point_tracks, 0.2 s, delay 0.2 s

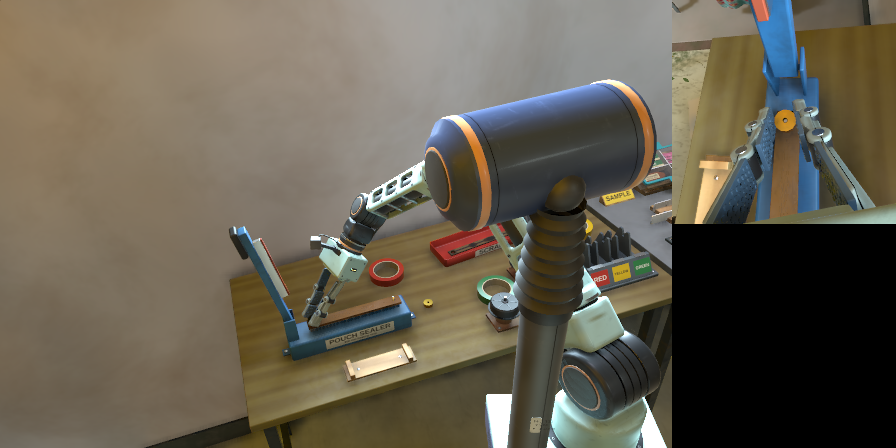R -53 213 1233, -46 86 22, -49 -45 75, 23. Base. Camera 965, -13 -81 -57
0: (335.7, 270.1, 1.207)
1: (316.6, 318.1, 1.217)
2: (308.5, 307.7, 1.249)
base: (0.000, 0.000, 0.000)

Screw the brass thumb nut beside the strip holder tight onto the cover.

0: (339.8, 282.4, 1.167)
1: (311.9, 318.6, 1.216)
2: (313.4, 308.5, 1.243)
